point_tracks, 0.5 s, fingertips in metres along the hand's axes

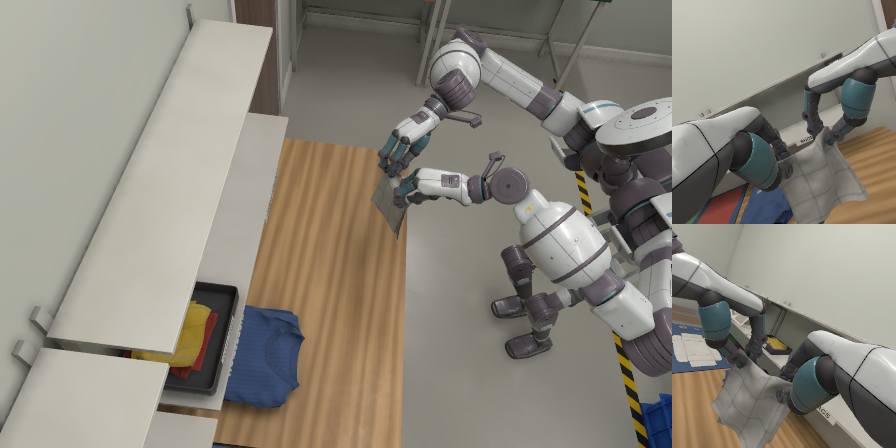R 153 -141 1297, -36 80 49, -73 9 -67, 0, tips 22 51 151, 30 72 154, 6 72 153. L 176 -60 1241, -49 35 80, 87 31 39, 0, tips 24 -51 151, 30 -72 154, 5 -71 153. Base. Camera 2194, 7 -58 -81
0: (414.2, 127.2, 1.239)
1: (396.7, 168.5, 1.304)
2: (391.5, 168.6, 1.290)
3 thumb: (0.022, 0.051, 0.151)
4 index: (0.030, 0.072, 0.154)
5 middle: (0.006, 0.072, 0.153)
10: (437.7, 177.9, 1.145)
11: (409.4, 199.9, 1.245)
12: (402.8, 197.2, 1.237)
13 thumb: (0.024, -0.051, 0.151)
14 index: (0.030, -0.072, 0.154)
15 middle: (0.005, -0.071, 0.153)
base: (0.000, 0.000, 0.000)

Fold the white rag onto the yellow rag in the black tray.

0: (413.7, 127.6, 1.239)
1: (396.3, 168.9, 1.304)
2: (391.2, 169.0, 1.291)
3 thumb: (0.024, 0.068, 0.145)
4 index: (0.029, 0.057, 0.148)
5 middle: (0.006, 0.066, 0.151)
10: (437.0, 179.0, 1.144)
11: (408.8, 200.8, 1.244)
12: (402.2, 198.2, 1.236)
13 thumb: (0.024, -0.068, 0.144)
14 index: (0.029, -0.057, 0.148)
15 middle: (0.006, -0.066, 0.151)
base: (0.025, 0.044, -0.020)
